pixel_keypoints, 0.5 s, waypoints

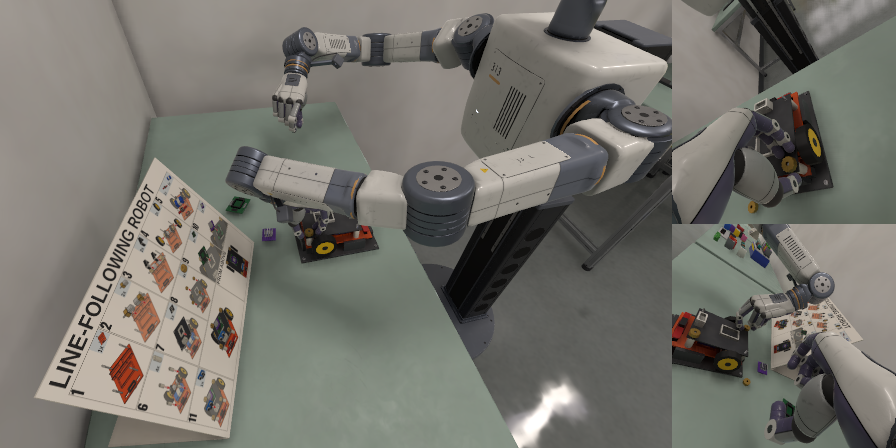R -103 -236 853, -8 88 46, -10 45 -89, 27, tips 17 18 106, 16 76 107, 6 44 74, -10 40 66, -22 39 59. L -61 14 762, -4 68 73, -87 34 -36, 26, tips 16 -25 124, 24 -66 125, 6 -67 125, -10 -42 58, -22 -41 53. Base. Camera 657, 4 -68 -73

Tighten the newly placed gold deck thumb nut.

R460286500t500500500m500500500r500500500l501500500 L471449501466513500479502501t499499500i499499500m500500500r500501505l501502506 B500500500
